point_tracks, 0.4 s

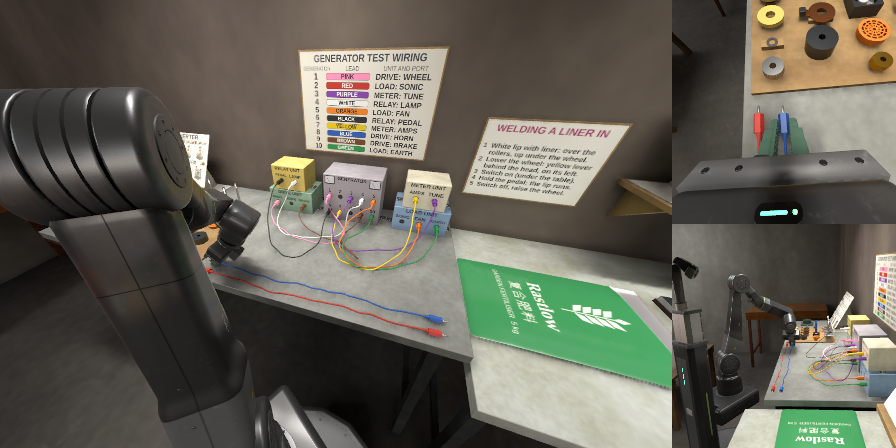R -364 112 690, -59 55 60, 30 -54 79, 15. Base. Head -42 34. Camera 500, 0 -82 -57
0: (228.5, 239.9, 0.618)
1: (212.6, 263.2, 0.677)
2: (220.7, 255.7, 0.704)
base: (0.000, 0.000, 0.000)
head: (-0.739, 0.601)

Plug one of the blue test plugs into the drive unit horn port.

0: (229.4, 231.8, 0.611)
1: (216.1, 253.4, 0.679)
2: (221.1, 249.3, 0.695)
